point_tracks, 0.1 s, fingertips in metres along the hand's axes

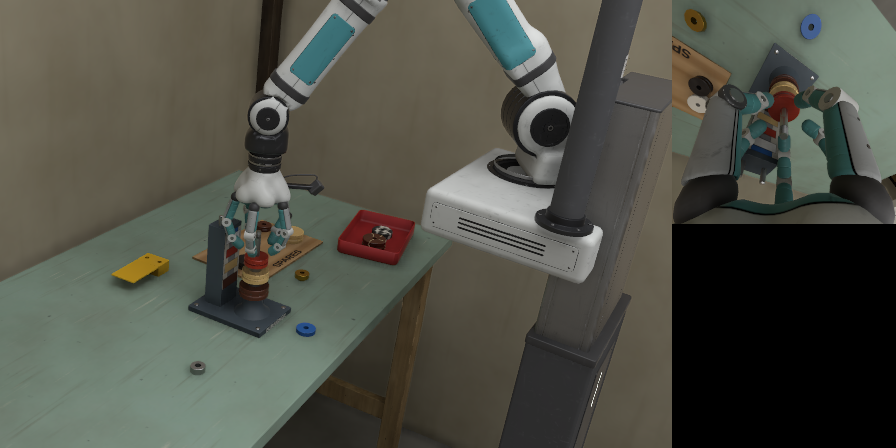R -146 34 1418, -12 90 41, -73 20 -66, 49, tips 0 -33 147, 31 -10 147, 19 26 147, -19 26 147, -30 -10 147. Camera 789, 12 -90 -41
0: (261.9, 181.7, 1.368)
1: (271.3, 237.2, 1.440)
2: (241.8, 245.4, 1.395)
3 thumb: (0.000, -0.033, 0.147)
4 index: (0.031, -0.010, 0.147)
5 middle: (0.019, 0.026, 0.147)
6 ring: (-0.019, 0.026, 0.147)
7 little: (-0.030, -0.010, 0.147)

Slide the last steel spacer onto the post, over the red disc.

0: (263.1, 161.8, 1.350)
1: (273.3, 218.9, 1.423)
2: (242.4, 226.8, 1.376)
3 thumb: (0.000, -0.034, 0.147)
4 index: (0.033, -0.010, 0.147)
5 middle: (0.020, 0.027, 0.147)
6 ring: (-0.020, 0.027, 0.147)
7 little: (-0.032, -0.010, 0.147)
